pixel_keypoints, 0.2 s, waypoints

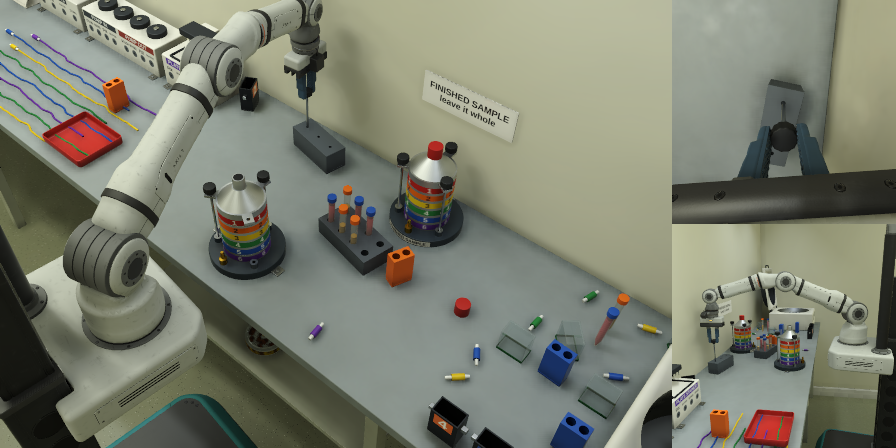R -73 -334 1739, 0 69 72, 59 -59 56, 25. Base. Camera 1203, 0 -69 -72

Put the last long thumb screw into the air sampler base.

R468219486466287491471281483 B500500500
